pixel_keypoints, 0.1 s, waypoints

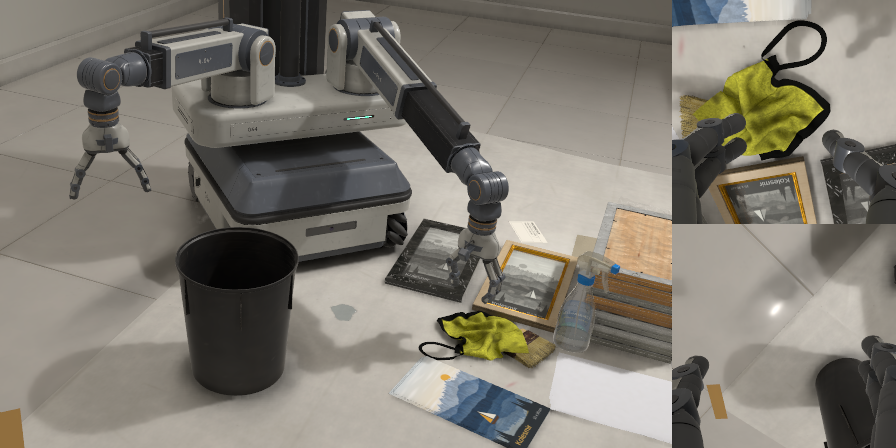R -477 -76 1635, -5 88 48, 92 -15 37, 126, tips 0 -75 146, 12 74 147, -12 74 147. L 301 141 1713, -5 88 47, -78 -33 54, 65, tips 0 42 146, 12 -40 147, -12 -40 147. Camera 1062, 5 -88 -48

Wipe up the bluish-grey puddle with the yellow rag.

R270368501240454501310440501 L641525501616583502652607500t500500500i500500500m500500500
